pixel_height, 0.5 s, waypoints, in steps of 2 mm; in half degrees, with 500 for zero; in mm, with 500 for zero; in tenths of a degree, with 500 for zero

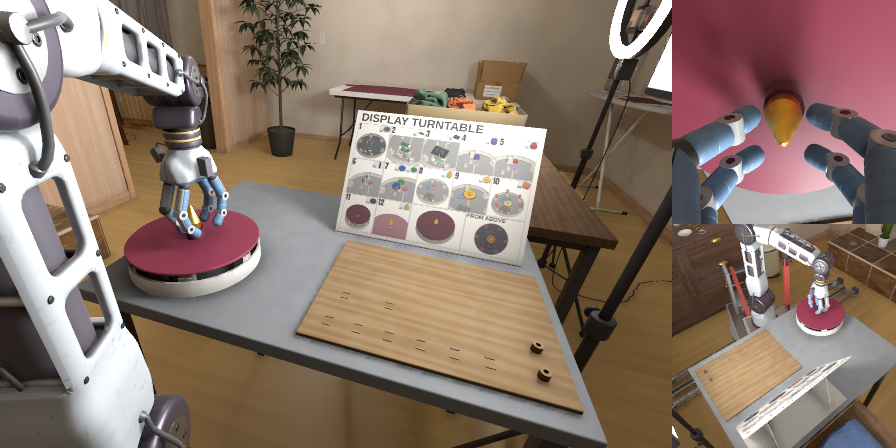R -249 317 569, 3 100 -1, 47 0 88, 34, tips 18 -25 147, 18 25 146, -18 24 146, -18 -25 146. Base. Camera 1168, 2 48 88, 100 -5 0

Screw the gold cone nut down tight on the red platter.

R202217425499374500501t500500500i500500500m500500500r500500500 B500500500
